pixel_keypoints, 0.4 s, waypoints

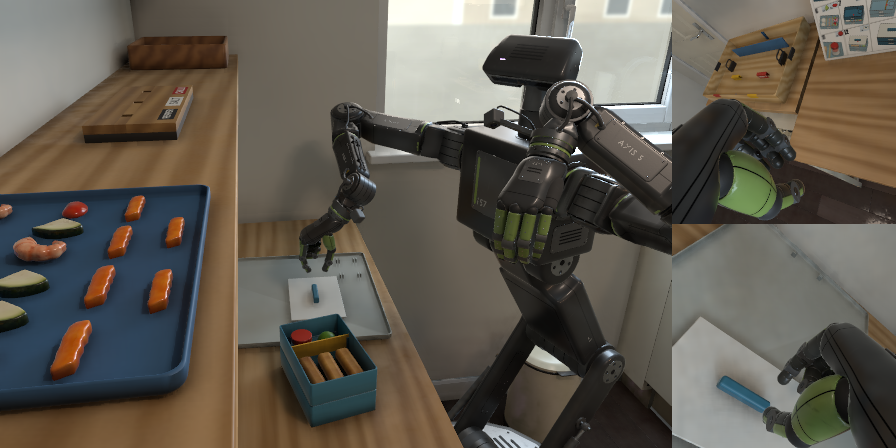R -48 107 1393, 0 92 40, -99 5 -12, 14, tips 15 27 124, 15 67 125, 6 43 74, -10 40 66, -22 39 60. L 261 37 838, 1 92 40, 62 -32 72, 18, tips 15 -30 125, 21 -63 125, 5 -63 125, -12 -63 122, -27 -66 109. Base. Camera 740, 0 -92 -40

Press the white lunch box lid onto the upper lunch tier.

R478527503483591503473592504t500500500i500500500m500500500r500500500l500500500 L683422499678530499668544499t500500500r500500500l500500500 B500500500
